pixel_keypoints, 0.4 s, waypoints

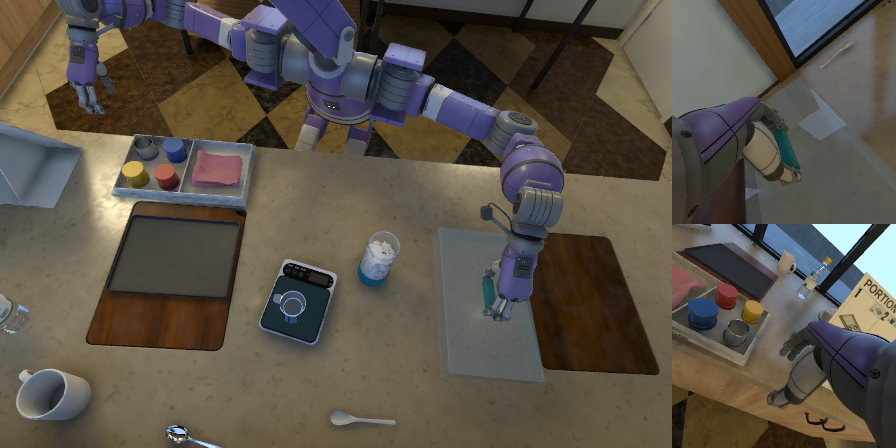R -609 -326 976, -8 50 86, -12 86 -50, 62, tips 15 8 125, 24 85 126, 6 85 125, -10 40 66. L 333 154 808, -9 50 86, 10 -86 51, 64, tips 15 -7 124, 24 -85 126, 6 -87 125, -10 -41 59. Base. Camera 1697, 9 -50 -86

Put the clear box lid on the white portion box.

R245251502274296502261328502t500500500i500500500m500500500r500500500 L676499576649517561651556574t501486499i499505500m500507499r500499498 B500500500
